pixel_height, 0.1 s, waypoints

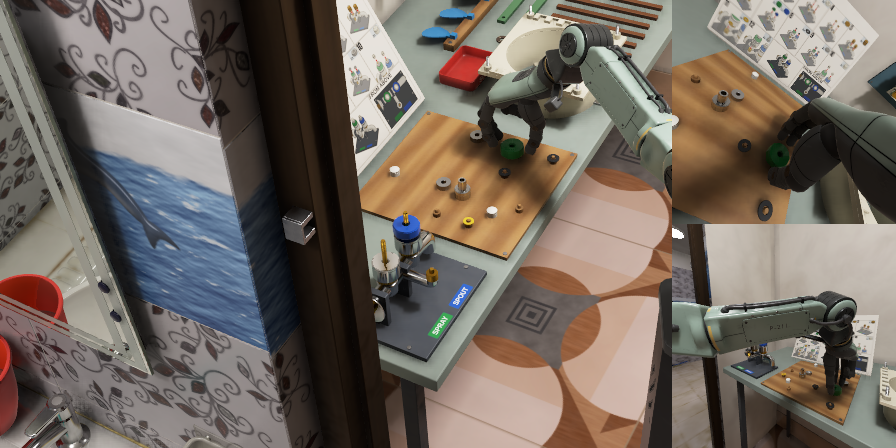R 184 1314 1578, 0 100 0, -84 0 55, 50, tips 19 22 148, 31 91 150, 8 91 150, -13 48 80. Camera 1347, -7 68 73, 99 10 0

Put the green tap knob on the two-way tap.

R511145021500500500501t500500500i500500500m500500500r500500500
